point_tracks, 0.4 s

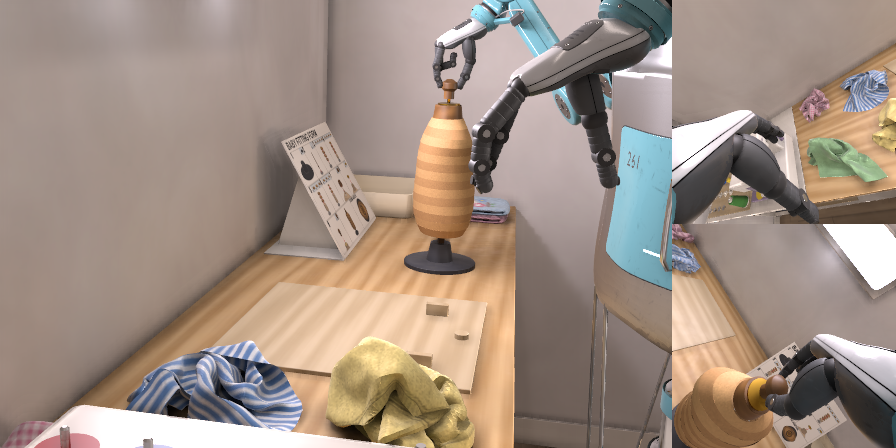R 244 -303 1701, -8 95 31, -99 -5 -9, 16, tips 15 26 124, 16 68 126, 7 45 63. L 186 -43 703, -2 97 24, 99 -1 13, 96, tips 15 12 123, 21 -106 124, 4 -106 125. Base. Camera 1289, 2 -97 -24
0: (456.1, 23.7, 1.664)
1: (457.2, 81.8, 1.703)
2: (440.8, 80.7, 1.700)
3: (0.015, 0.026, 0.124)
4: (0.016, 0.068, 0.126)
5: (0.007, 0.045, 0.063)
10: (557.0, 34.6, 0.675)
11: (607.3, 174.0, 0.711)
12: (481.7, 174.3, 0.695)
13: (0.015, 0.012, 0.123)
14: (0.021, -0.106, 0.124)
15: (0.004, -0.106, 0.125)
base: (0.000, 0.000, 0.000)

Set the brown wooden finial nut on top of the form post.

0: (455.9, 26.0, 1.665)
1: (453.6, 83.8, 1.703)
2: (444.1, 83.2, 1.701)
3: (0.016, 0.038, 0.121)
4: (0.017, 0.054, 0.122)
10: (556.7, 34.6, 0.675)
11: (607.1, 173.9, 0.711)
12: (481.4, 174.2, 0.696)
